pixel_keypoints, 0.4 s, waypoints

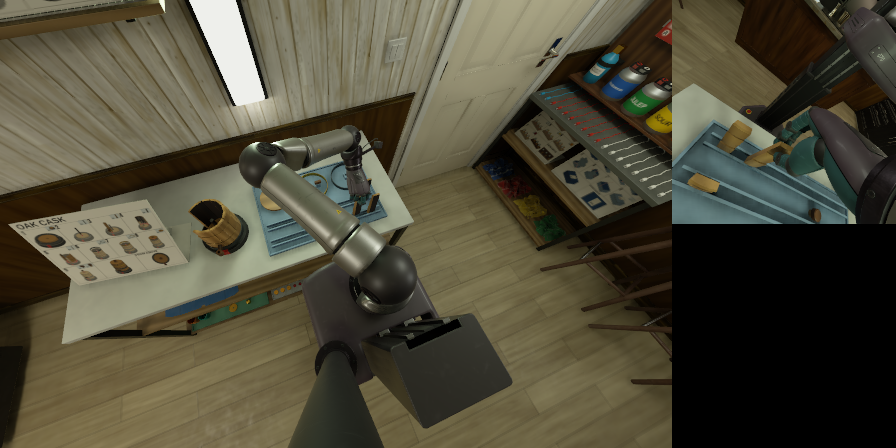R 95 -102 877, -1 43 90, 35 85 -40, 7, tips 15 34 124, 24 55 126, 6 57 125, -10 41 57, -22 41 52. Base. Camera 919, 0 -43 -90

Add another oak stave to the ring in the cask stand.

R519426404514454414516458420t501510497i499494498m499497499r500500500l500501499
